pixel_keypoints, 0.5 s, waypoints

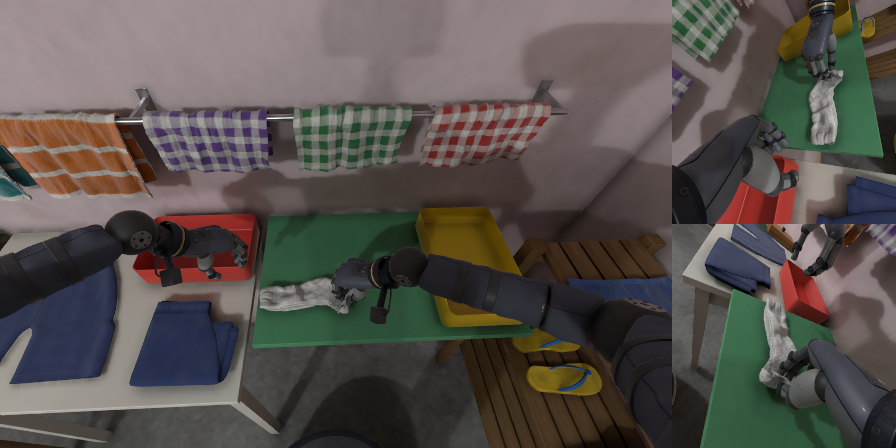R 29 176 731, -2 63 77, -90 -35 26, 2, tips 16 42 122, 22 59 125, 4 58 125, -13 54 121, -27 55 109. L -240 99 681, 0 64 77, -79 47 -39, 38, tips 15 -21 124, 21 -74 125, 4 -73 125, -13 -74 121, -28 -75 109. Base. Head 0 50. Camera 1529, 0 -64 -77

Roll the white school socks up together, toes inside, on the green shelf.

R494553494507599483502597483t501513495i499489496m500496498r500500500l500501500 L375516500381574502403556498t500500500i500500500m500500500r500500500 B500500500 E501500
